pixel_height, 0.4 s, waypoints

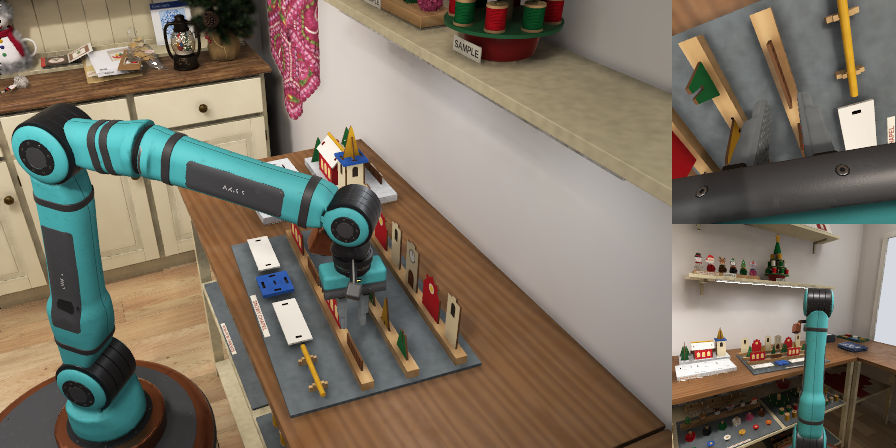R 16 775 880, 0 100 0, -97 0 -23, 25. Base. Camera 893, -1 54 84, 100 2 0

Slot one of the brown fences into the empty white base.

R354329093500490499500 B500500500
